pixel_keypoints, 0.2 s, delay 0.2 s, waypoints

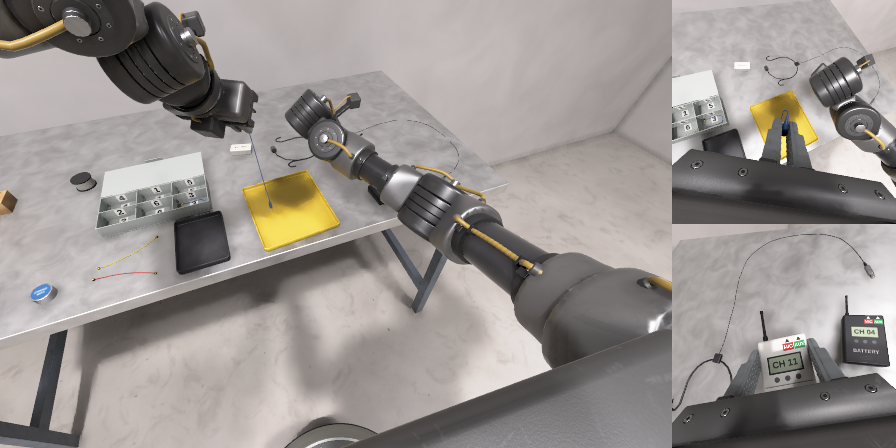R 38 -196 787, 44 10 89, 70 58 -41, 61. L -159 -167 510, 12 1 99, 98 15 -12, 8. Camera 1416, 0 -65 -76

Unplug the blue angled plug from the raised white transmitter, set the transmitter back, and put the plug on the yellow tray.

R490367540504390530521410527 L366305499412352500400350498
